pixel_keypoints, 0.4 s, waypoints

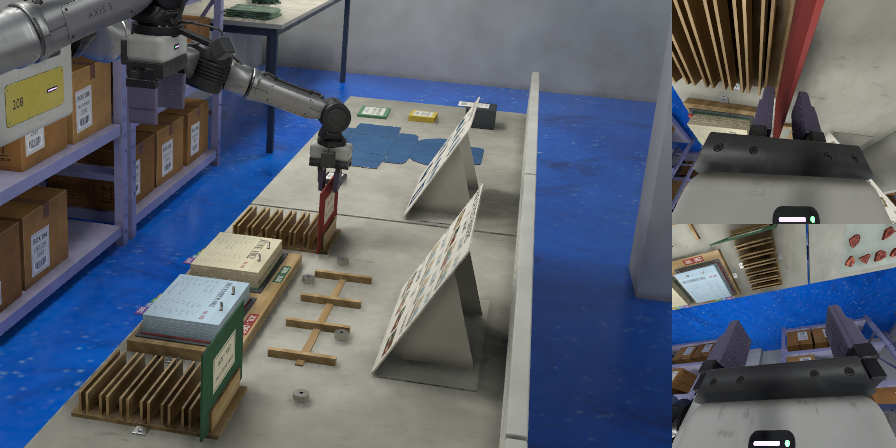R -248 -163 1394, -6 94 33, -20 31 -93, 94. L -16 -94 2420, -6 94 33, 98 12 -15, 25. Base. Camera 862, 6 -94 -33

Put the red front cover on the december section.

R322195500 L495369500496441501488440499 B500500500
